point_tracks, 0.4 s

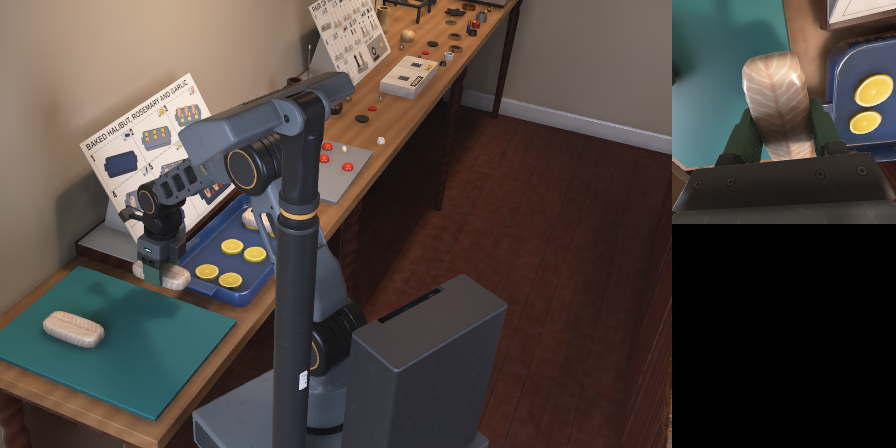R -359 97 1633, -13 80 58, 40 -49 77, 50. Base. Camera 1993, 6 -82 -56
0: (160.9, 223.2, 1.563)
1: (151.0, 279.2, 1.606)
2: (170.5, 260.8, 1.660)
base: (0.000, 0.000, 0.000)

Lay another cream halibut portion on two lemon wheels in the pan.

0: (200.6, 203.0, 1.631)
1: (191.1, 256.2, 1.677)
2: (206.7, 241.3, 1.724)
